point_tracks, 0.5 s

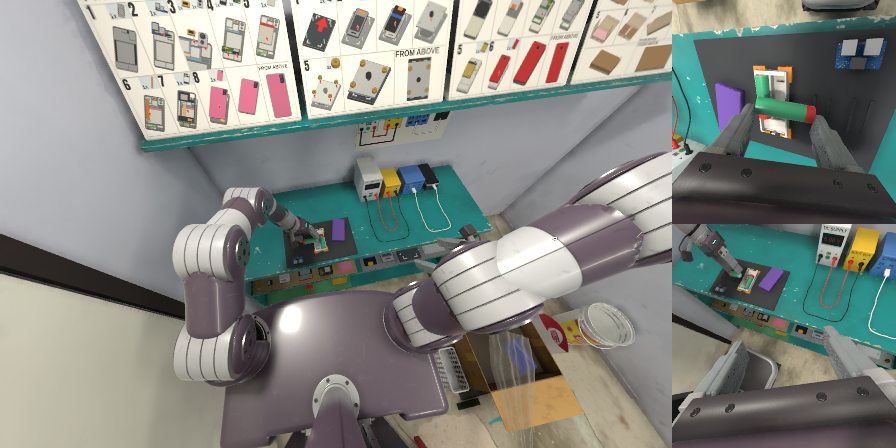R 278 85 657, -43 -7 90, 76 -58 31, 94. L -119 57 971, 39 41 83, -92 20 33, 69. Base. Camera 932, 0 -52 -85
0: (469.6, 261.3, 0.549)
1: (417.5, 264.4, 0.639)
2: (441.7, 240.4, 0.675)
10: (292.6, 225.1, 0.872)
11: (298.6, 238.0, 0.986)
12: (316.8, 234.3, 0.957)
base: (0.000, 0.000, 0.000)

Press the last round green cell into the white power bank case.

0: (469.7, 261.4, 0.549)
1: (417.5, 264.4, 0.639)
2: (441.7, 240.4, 0.675)
10: (299.7, 225.4, 0.876)
11: (310.2, 230.1, 0.997)
12: (318.0, 243.1, 0.952)
